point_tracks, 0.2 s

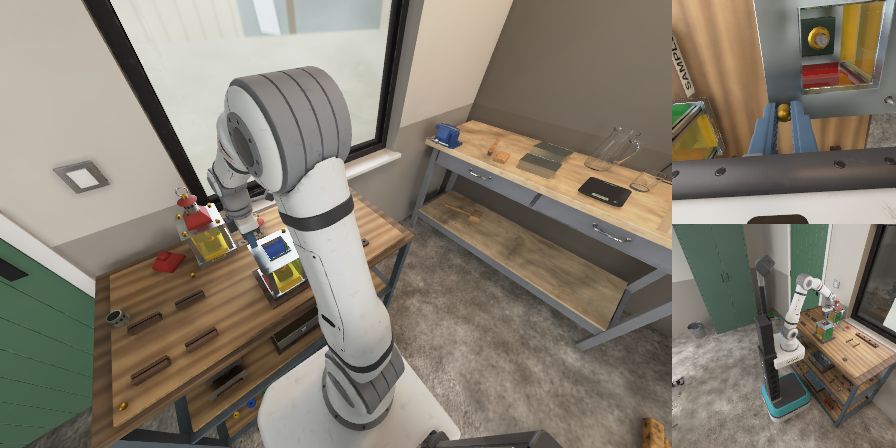R -255 55 681, 0 71 70, 59 56 -58, 13. Base. Camera 707, 0 -72 -70
0: (239.6, 211.3, 0.597)
1: (249.2, 237.8, 0.690)
2: (253.3, 244.3, 0.672)
base: (0.000, 0.000, 0.000)

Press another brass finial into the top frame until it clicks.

0: (239.8, 212.2, 0.599)
1: (250.2, 239.7, 0.689)
2: (252.7, 243.7, 0.677)
base: (0.000, 0.000, -0.001)
